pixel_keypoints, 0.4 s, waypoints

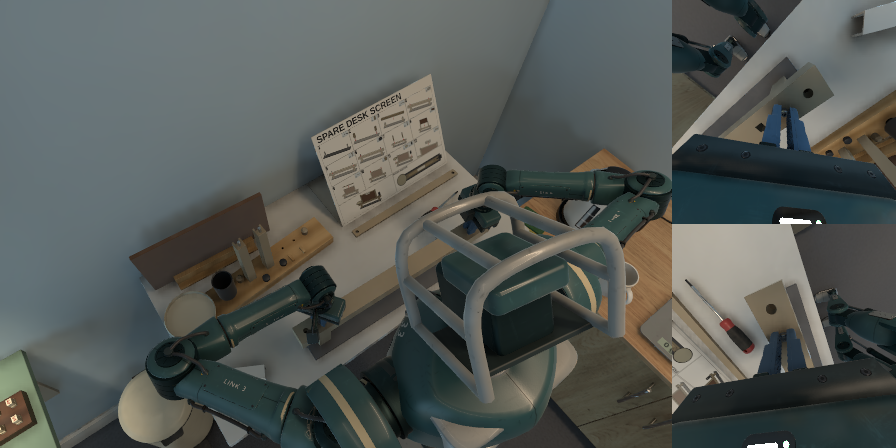R 356 9 1255, 0 51 86, 41 79 -46, 10. L -38 228 1124, 0 51 86, -94 -29 17, 10. Base. Camera 1220, 0 -51 -86

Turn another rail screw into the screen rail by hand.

R644466501633499499631507502 L482613500481635502484647498
